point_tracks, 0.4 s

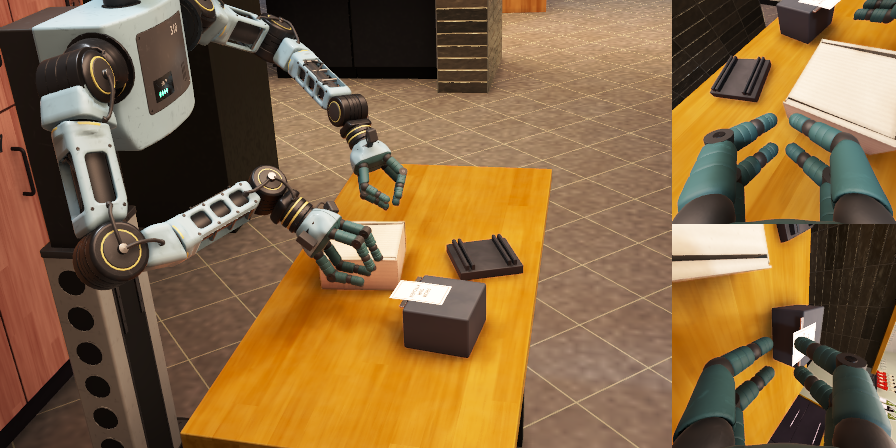R 52 74 1423, 80 60 -4, 48 -67 -56, 21, tips 18 -19 131, 19 18 131, -19 19 131, -19 -19 131. L 110 -51 1686, 39 86 -32, -92 34 -19, 11, tips 18 13 130, 19 -15 130, -19 -14 130, -19 9 129. Base. Camera 791, -8 -90 -44
0: (309.6, 224.3, 1.428)
1: (359.2, 273.8, 1.435)
2: (371.2, 258.5, 1.412)
3: (0.018, -0.019, 0.131)
4: (0.019, 0.018, 0.131)
5: (-0.019, 0.019, 0.131)
6: (-0.019, -0.019, 0.131)
10: (365.5, 148.8, 1.724)
11: (382.0, 200.6, 1.683)
12: (395.8, 195.5, 1.689)
13: (0.018, 0.013, 0.130)
14: (0.019, -0.015, 0.130)
15: (-0.019, -0.014, 0.130)
16: (-0.019, 0.009, 0.129)
base: (0.000, 0.000, 0.000)

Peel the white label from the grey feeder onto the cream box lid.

0: (318.2, 239.1, 1.414)
1: (370.5, 287.3, 1.415)
2: (381.5, 271.2, 1.392)
3: (0.018, -0.018, 0.131)
5: (-0.019, 0.018, 0.130)
10: (390.5, 150.1, 1.749)
11: (381.3, 195.9, 1.683)
12: (398.2, 195.3, 1.679)
13: (0.018, 0.015, 0.131)
14: (0.019, -0.015, 0.132)
15: (-0.019, -0.015, 0.131)
16: (-0.019, 0.015, 0.131)
